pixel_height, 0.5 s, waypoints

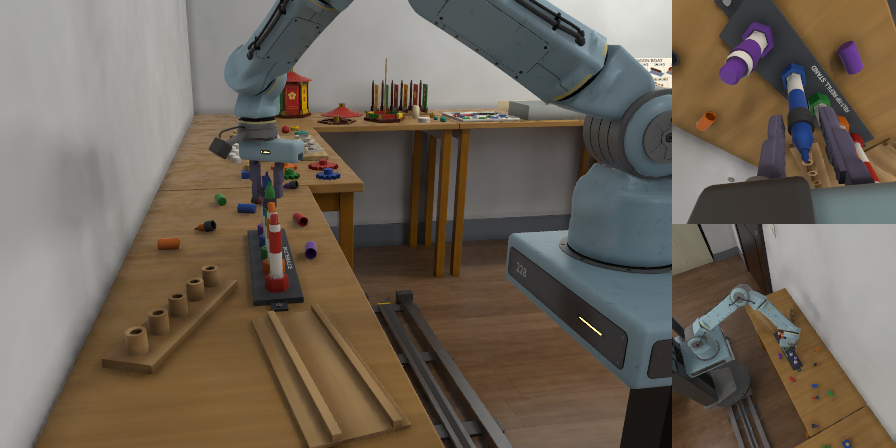R -132 247 974, 0 100 0, 94 0 -34, 30. Base. Camera 361, 0 30 95, 100 0 0

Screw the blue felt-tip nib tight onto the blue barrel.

R261188115501414500470 B500500500
